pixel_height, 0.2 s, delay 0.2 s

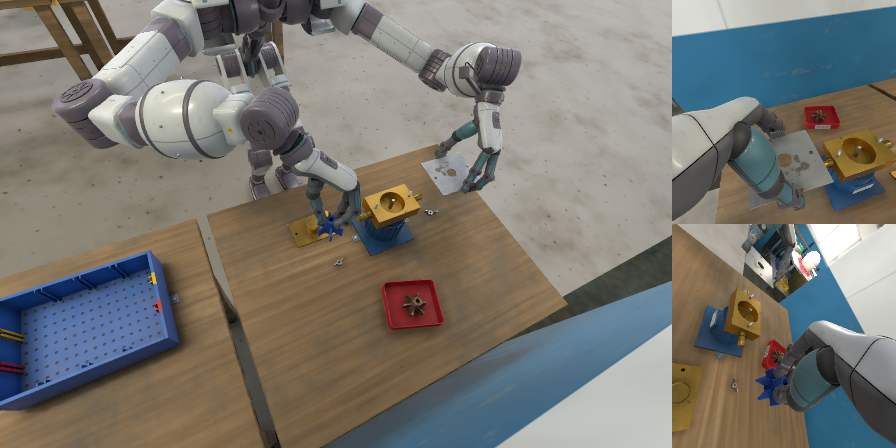R 50 599 379, 4 94 -34, 100 -6 -6, 12, tips 21 38 153, 33 68 155, 9 72 154. L 373 614 560, -38 91 -19, -43 0 90, 107, tips 21 5 153, 33 -124 156, 9 -122 155. Base. Camera 823, 8 85 51, 100 -10 0

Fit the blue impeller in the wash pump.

R368197223500502500488t502516496i498493497m500492497 L454166211500500500485t501470502i499514503m501514500 B500500500
